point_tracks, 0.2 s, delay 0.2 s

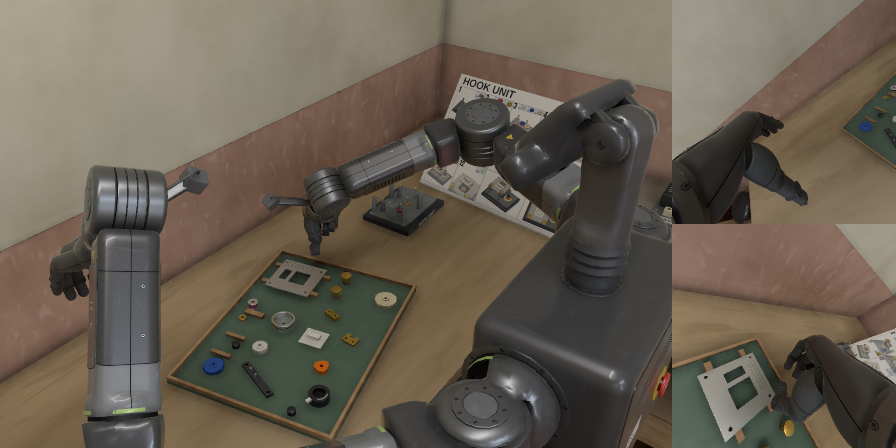R -48 48 1330, -2 83 55, -12 -55 83, 11, tips 18 29 106, 18 65 108, 7 44 74, -10 40 66, -21 39 59. L -279 99 802, 1 83 55, 78 34 -53, 96, tips 15 12 123, 21 -106 124, 4 -106 125, -13 -107 122, -28 -104 102. Base. Camera 845, -1 -84 -55
0: (312.2, 197.1, 1.264)
1: (313.1, 250.2, 1.318)
2: (311.7, 241.8, 1.343)
3: (0.018, 0.029, 0.106)
4: (0.018, 0.065, 0.108)
5: (0.007, 0.044, 0.074)
6: (-0.010, 0.040, 0.066)
7: (-0.021, 0.039, 0.059)
10: (94.1, 221.6, 0.736)
11: (143.3, 319.8, 0.771)
12: (89.1, 282.9, 0.833)
13: (0.015, 0.012, 0.123)
14: (0.021, -0.106, 0.124)
15: (0.004, -0.106, 0.125)
16: (-0.013, -0.107, 0.122)
17: (-0.028, -0.104, 0.102)
base: (0.000, 0.000, 0.000)

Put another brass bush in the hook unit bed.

0: (273.4, 221.3, 1.202)
1: (277.2, 275.8, 1.256)
2: (275.9, 266.5, 1.281)
4: (0.018, 0.064, 0.108)
6: (-0.010, 0.040, 0.065)
10: (93.9, 221.8, 0.736)
11: (143.0, 320.0, 0.771)
12: (88.8, 283.1, 0.833)
